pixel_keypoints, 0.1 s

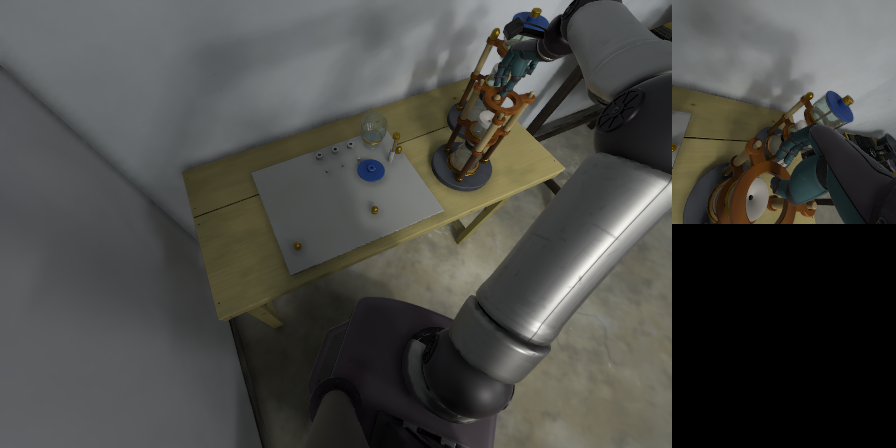R 422 -348 704, -2 48 88, 12 -87 47, 25, tips 15 27 125, 24 67 126, 6 67 125, -10 40 66, -21 39 59. Camera 750, 0 -45 -89

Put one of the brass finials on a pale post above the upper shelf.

R701203462670293466666272472t500498500i500502500m500502500r500500499l500500500
